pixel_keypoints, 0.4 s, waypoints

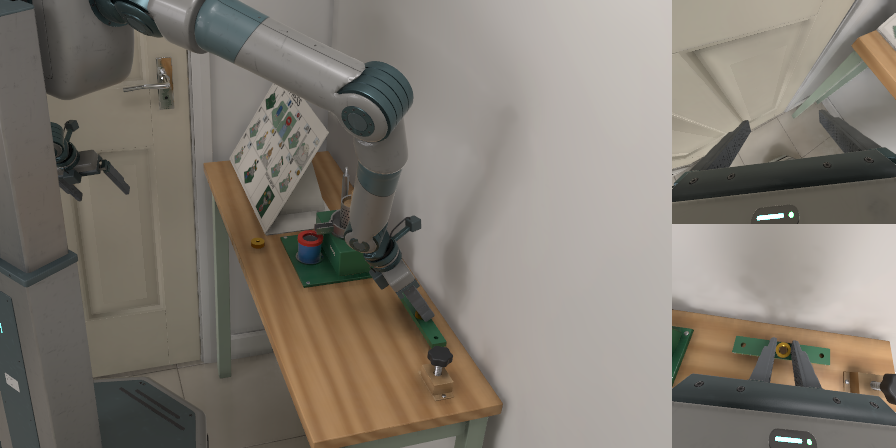R 183 177 1682, 49 64 59, 31 51 -81, 28. L -623 -85 2144, 25 45 86, 97 -12 -22, 128. Base. Camera 1059, 5 -85 -52

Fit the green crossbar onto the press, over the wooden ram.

R549450511571500509578514513 L243417500 B500500500
